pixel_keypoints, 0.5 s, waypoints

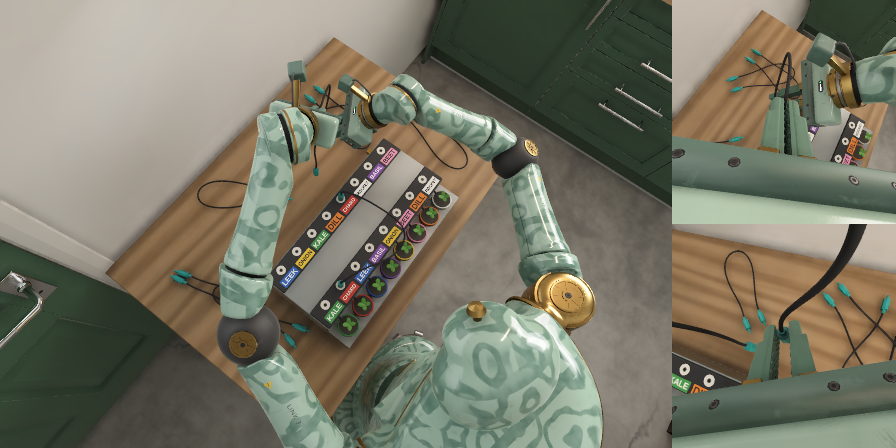R -22 -206 957, -72 13 68, 13 -94 32, 12. L -34 -204 794, 19 -40 90, 95 30 -7, 3. Base. Camera 1030, 5 -32 -95

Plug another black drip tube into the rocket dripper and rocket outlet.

R538281359489321372490308369 L462383537491365531466354533 B500500500
